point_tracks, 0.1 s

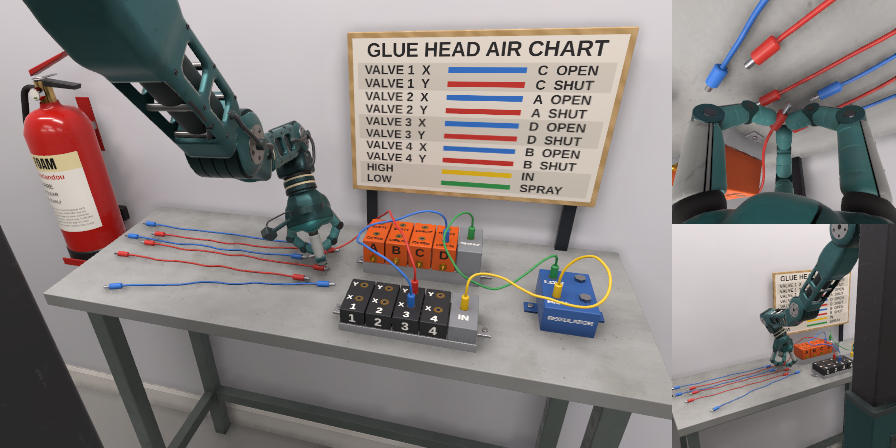R -30 64 948, 21 77 60, -17 -58 80, 11, tips 0 -18 135, 10 6 133, -10 6 133. Base. Camera 534, -5 -87 -48
0: (306.0, 207.8, 0.876)
1: (321.5, 258.5, 0.935)
2: (319.4, 249.2, 0.960)
3: (0.000, -0.018, 0.135)
4: (0.010, 0.006, 0.133)
5: (-0.010, 0.006, 0.133)
base: (0.000, 0.000, 0.000)

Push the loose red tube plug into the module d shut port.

0: (291.8, 205.9, 0.879)
1: (307.9, 256.9, 0.937)
2: (310.2, 250.6, 0.953)
3: (0.000, -0.010, 0.131)
4: (0.004, 0.003, 0.128)
5: (-0.004, 0.002, 0.128)
